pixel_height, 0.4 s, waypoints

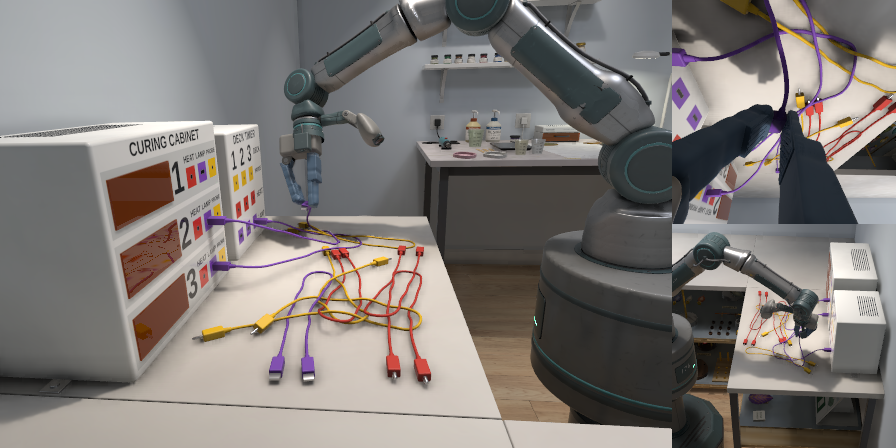R -59 215 858, 2 89 -45, 96 -15 -24, 14. Base. Camera 314, -1 30 96, 100 3 0

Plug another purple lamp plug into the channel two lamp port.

R304199105495556499486 B500500500
